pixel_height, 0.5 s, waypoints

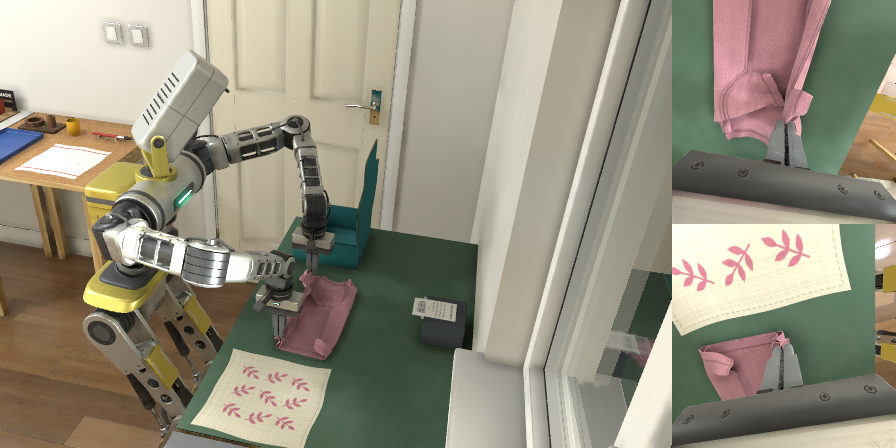R -94 1079 1272, 0 100 0, -96 0 28, 2. L -18 1035 1494, 0 100 0, -96 0 27, 2. Base. Camera 1124, 2 51 86, 100 -5 0

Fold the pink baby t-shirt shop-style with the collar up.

R282335034500500501498 L323280059500501500498 B500500500
